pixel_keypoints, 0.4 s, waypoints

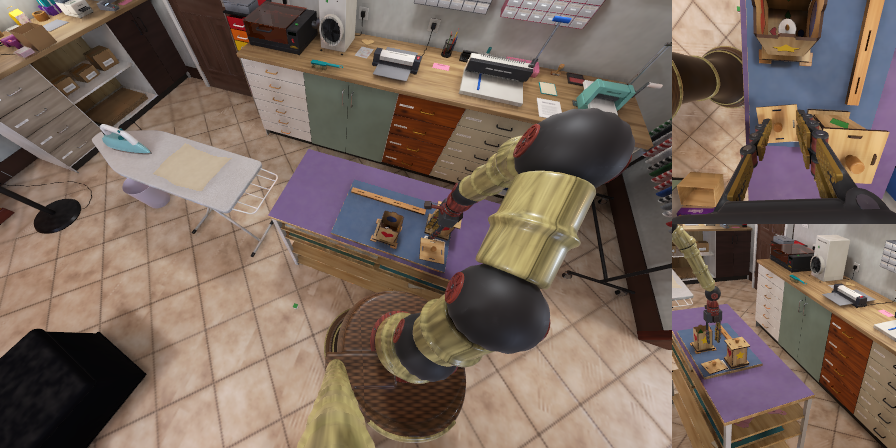R 408 30 950, -1 46 89, 27 -85 45, 40. Base. Head 0 62. Camera 1022, 0 -46 -89

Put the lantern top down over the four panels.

R614509546601536541602518541 B500500500 E500499
